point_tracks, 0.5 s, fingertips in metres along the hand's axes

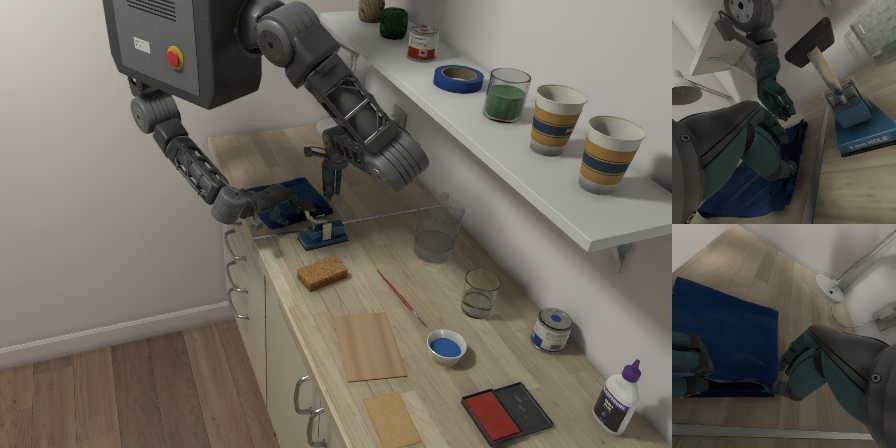R -22 -85 1699, -5 90 43, -7 -43 90, 18, tips 15 31 124, 21 63 126, 4 64 125, -13 64 122. L -125 -25 1649, 33 48 81, -61 77 -21, 29, tips 15 -25 124, 21 -68 125, 4 -69 125, -13 -69 122. Base. Camera 958, 6 -82 -57
0: (329.2, 152.6, 1.648)
1: (327.7, 195.6, 1.682)
2: (326.9, 190.4, 1.716)
3 thumb: (0.015, 0.031, 0.124)
4 index: (0.021, 0.063, 0.126)
5 middle: (0.004, 0.064, 0.125)
6 ring: (-0.013, 0.064, 0.122)
10: (271.4, 190.7, 1.552)
11: (284.1, 220.6, 1.644)
12: (295.1, 207.1, 1.654)
13 thumb: (0.015, -0.025, 0.124)
14 index: (0.021, -0.068, 0.125)
15 middle: (0.004, -0.069, 0.125)
16 ring: (-0.013, -0.069, 0.122)
base: (0.000, 0.000, 0.000)

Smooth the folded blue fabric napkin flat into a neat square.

0: (328.4, 144.1, 1.669)
1: (325.9, 185.4, 1.716)
2: (324.9, 179.2, 1.748)
4 index: (0.021, 0.064, 0.125)
5 middle: (0.004, 0.063, 0.125)
10: (271.4, 190.9, 1.552)
11: (283.8, 221.1, 1.644)
12: (295.3, 206.9, 1.655)
13 thumb: (0.015, -0.023, 0.124)
14 index: (0.021, -0.069, 0.125)
16 ring: (-0.013, -0.070, 0.122)
